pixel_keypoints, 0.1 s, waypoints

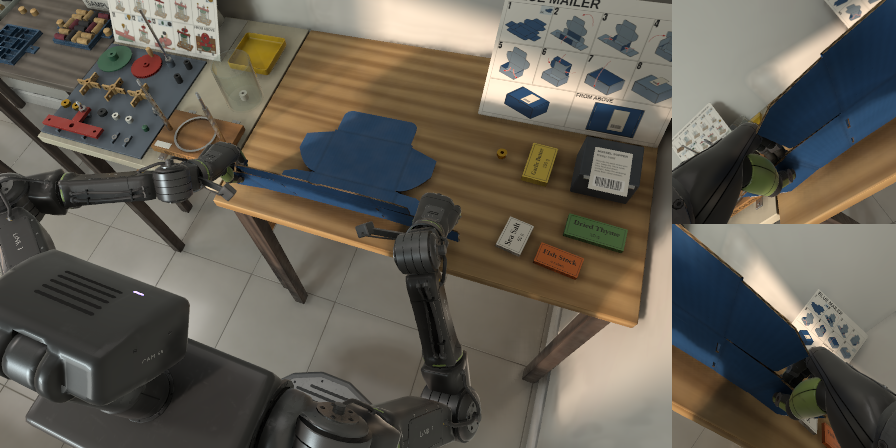R 193 -2 964, 22 27 94, 32 -93 20, 0, tips 16 38 124, 22 52 125, 4 51 124, -12 49 122, -28 50 109. L -220 -116 1094, 21 28 94, -34 92 -20, 0, tips 16 -38 124, 22 -51 125, 4 -51 124, -12 -47 122, -27 -50 110. Base. Camera 1866, -14 -48 -87

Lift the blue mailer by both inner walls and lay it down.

R579540514587536518590518509t500520493i498489495m500497499r501497498l500501500 L375454512402457515405446508t501481493i498510495m500501499r501504498l500499500 B500500500
